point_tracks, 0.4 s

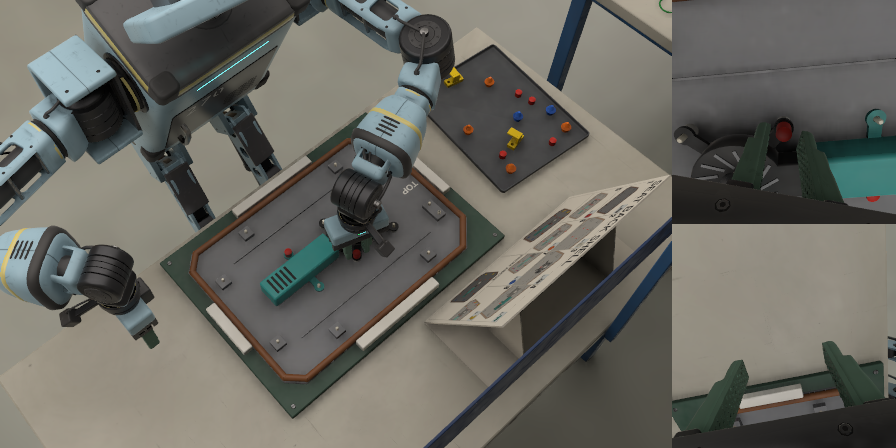R -343 177 1402, 3 49 87, -66 -65 38, 70. L 40 49 1564, 2 49 87, -92 35 -17, 27. Base. Camera 1438, -3 -48 -87
0: (120.2, 296.6, 1.297)
1: (153.1, 342.6, 1.384)
2: (124.1, 306.8, 1.419)
10: (355.6, 217.9, 1.460)
11: (344.6, 252.5, 1.560)
12: (366.4, 244.0, 1.568)
base: (0.000, 0.000, 0.000)

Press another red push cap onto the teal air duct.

0: (120.2, 296.6, 1.297)
1: (153.2, 342.6, 1.384)
2: (124.2, 306.8, 1.419)
10: (381.2, 191.7, 1.439)
11: (368.6, 228.5, 1.540)
12: (390.5, 219.9, 1.548)
